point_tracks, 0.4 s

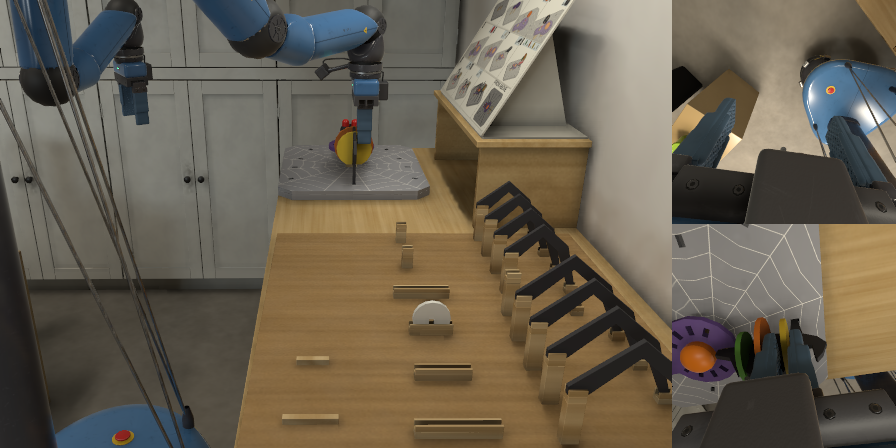R 58 -183 1353, -1 92 38, 2 38 -92, 13. L -466 -254 1507, -1 92 39, 55 33 -77, 94. Base. Camera 470, 1 -92 -38
0: (364.3, 77.4, 1.308)
1: (362.5, 133.5, 1.369)
2: (363.5, 137.5, 1.338)
10: (128.1, 61.0, 1.460)
11: (141.9, 118.7, 1.463)
12: (126.9, 108.9, 1.551)
base: (0.000, 0.000, 0.000)

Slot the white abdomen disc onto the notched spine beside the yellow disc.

0: (364.1, 74.4, 1.306)
1: (362.4, 130.7, 1.366)
2: (363.4, 134.7, 1.336)
10: (128.1, 60.9, 1.460)
11: (141.9, 118.6, 1.462)
12: (126.8, 108.8, 1.550)
